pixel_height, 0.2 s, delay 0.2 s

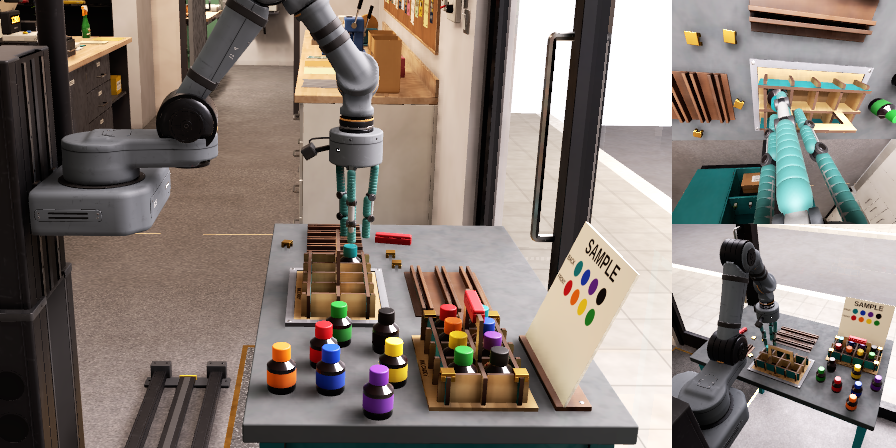R 44 513 1581, 0 100 0, 74 0 -67, 33. Base. Camera 620, 1 30 95, 100 -2 0

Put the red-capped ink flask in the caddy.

R357230139500553501504 B500500500
